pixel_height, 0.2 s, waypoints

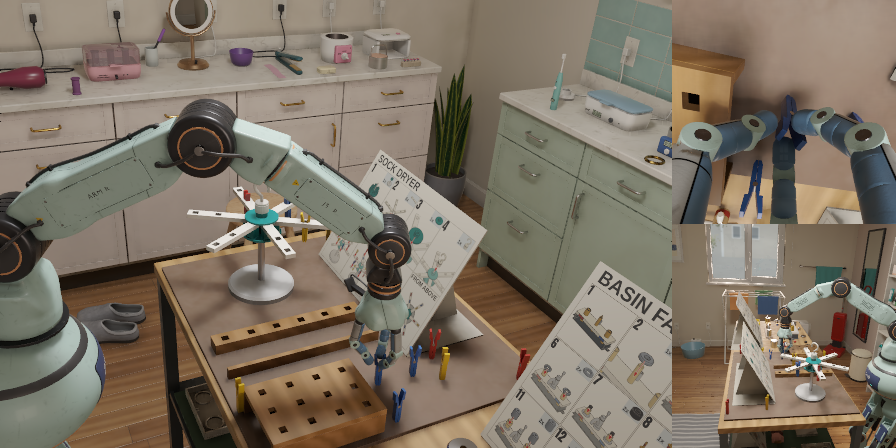R 125 835 1021, 1 100 1, 99 -1 16, 14, tips 0 -14 147, 13 8 147, -13 7 147. Base. Camera 910, 3 48 88, 100 -6 0

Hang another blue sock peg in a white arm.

R377356075500500500490t500506500i495497500m505497500 B500500500
